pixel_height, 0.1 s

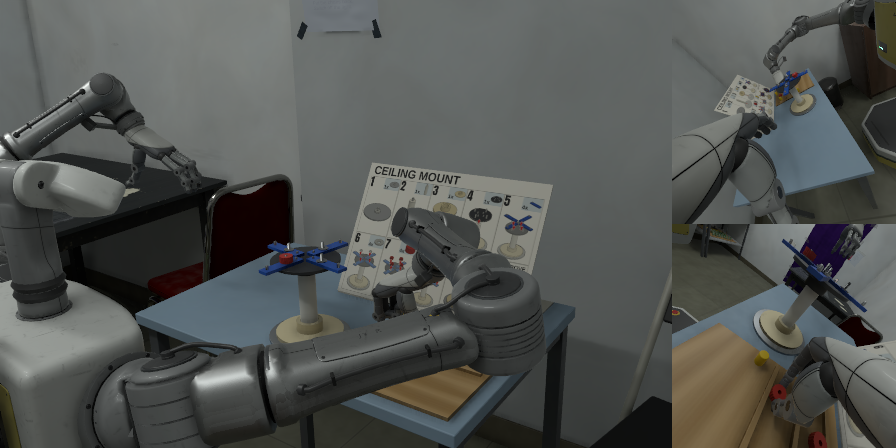R 82 587 1112, 0 100 0, -79 0 62, 8, tips 16 33 134, 16 68 136, 7 48 74, -11 43 65. L -411 377 1430, 0 100 0, -93 0 38, 104, tips 6 35 118, 25 -136 118, 7 -137 118, -12 -138 114. Base. Camera 611, -1 31 95, 100 5 0

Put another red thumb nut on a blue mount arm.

R394332029500500500492t501513496i502485496m500500497r500501497 L158191235t500500500m500500500r500500500 B500500500
